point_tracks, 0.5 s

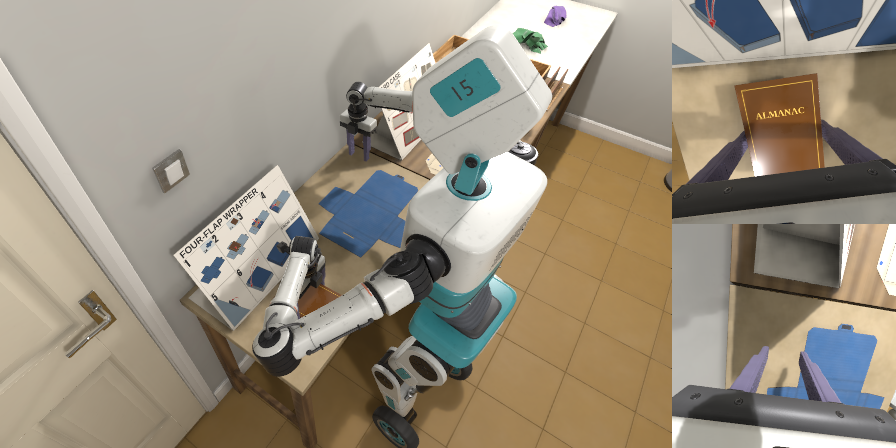R 87 -264 1672, 6 66 74, 81 40 -43, 56. L -83 229 1337, 0 64 77, 52 -66 55, 125. Base. Camera 1207, 0 -64 -77
0: (357.3, 126.9, 1.583)
1: (349.7, 149.8, 1.688)
2: (366.5, 156.6, 1.656)
10: (305.4, 277.2, 1.244)
11: (320.4, 281.4, 1.376)
12: (293.9, 317.4, 1.297)
base: (0.000, 0.000, 0.000)

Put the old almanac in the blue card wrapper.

0: (357.4, 126.8, 1.583)
1: (349.8, 149.7, 1.689)
2: (366.5, 156.5, 1.656)
10: (328.9, 247.4, 1.278)
11: (340.7, 255.6, 1.406)
12: (317.2, 286.4, 1.333)
